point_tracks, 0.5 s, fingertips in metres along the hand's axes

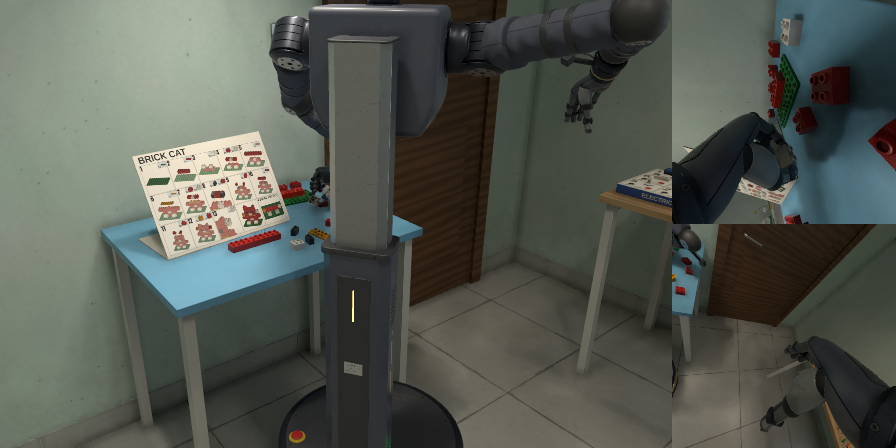R 612 -255 1492, 1 92 39, -2 -39 92, 96, tips 15 -12 123, 21 106 124, 4 106 125, -13 107 122, -28 104 102. L -66 -82 1947, -54 81 -22, 69 28 -67, 16, tips 15 -24 124, 16 -66 125, 6 -43 70, -10 -40 62, -21 -40 56. Base. Camera 722, -1 -92 -39
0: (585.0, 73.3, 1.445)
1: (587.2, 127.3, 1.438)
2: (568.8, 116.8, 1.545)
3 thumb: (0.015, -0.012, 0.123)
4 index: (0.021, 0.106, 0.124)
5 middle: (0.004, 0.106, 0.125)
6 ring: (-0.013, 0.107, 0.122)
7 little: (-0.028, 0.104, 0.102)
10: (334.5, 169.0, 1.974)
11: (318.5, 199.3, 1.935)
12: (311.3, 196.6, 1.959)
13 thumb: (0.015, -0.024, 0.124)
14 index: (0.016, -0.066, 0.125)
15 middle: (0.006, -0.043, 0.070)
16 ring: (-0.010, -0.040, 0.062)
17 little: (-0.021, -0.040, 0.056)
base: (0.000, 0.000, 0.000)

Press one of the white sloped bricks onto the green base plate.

0: (585.1, 73.3, 1.445)
1: (587.3, 127.3, 1.438)
2: (568.8, 116.8, 1.545)
10: (333.3, 157.0, 1.928)
11: (316.0, 189.7, 1.929)
12: (313.3, 187.9, 1.945)
13 thumb: (0.016, -0.036, 0.121)
14 index: (0.017, -0.055, 0.122)
15 middle: (0.006, -0.043, 0.064)
16 ring: (-0.010, -0.041, 0.058)
17 little: (-0.021, -0.041, 0.052)
